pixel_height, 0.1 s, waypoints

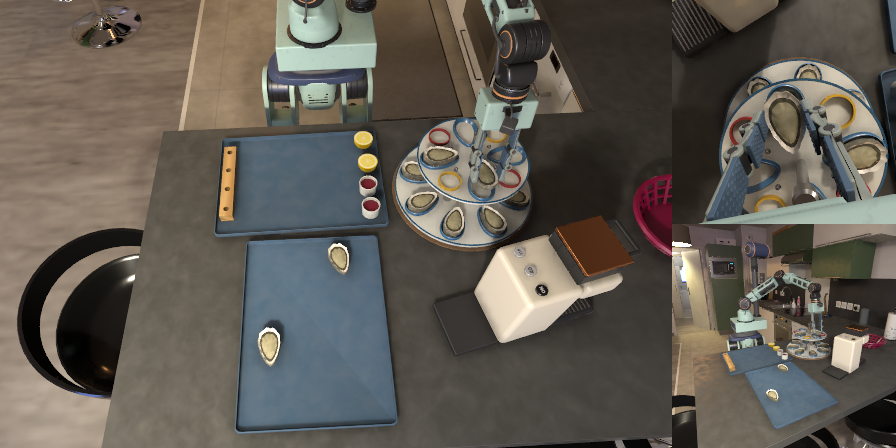R 315 788 635, 1 98 -20, -100 0 -6, 44. Base. Camera 973, -1 84 54, 100 1 0

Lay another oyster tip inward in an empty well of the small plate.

R486172179500501500496 B500500500
